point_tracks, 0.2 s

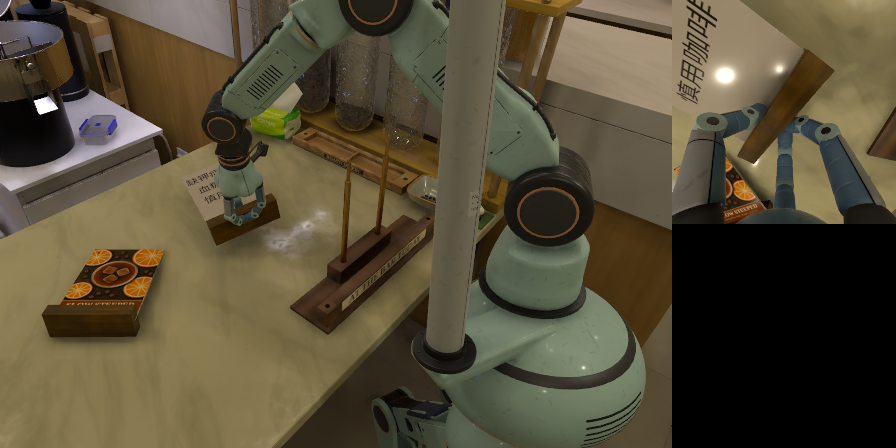R -193 -19 1067, 0 68 74, 54 62 -57, 16, tips 0 -30 146, 1 7 144, -9 7 142. Base. Camera 749, 3 -78 -63
0: (236.3, 171.7, 0.978)
1: (240.8, 208.9, 1.077)
2: (248.2, 219.2, 1.056)
3: (0.000, -0.030, 0.146)
4: (0.001, 0.007, 0.144)
5: (-0.009, 0.007, 0.142)
base: (0.000, 0.000, 0.000)

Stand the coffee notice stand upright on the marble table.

0: (242.8, 174.4, 0.982)
1: (250.4, 207.2, 1.086)
2: (253.8, 214.2, 1.075)
3: (0.000, -0.003, 0.134)
4: (-0.021, -0.012, 0.122)
5: (0.010, -0.006, 0.127)
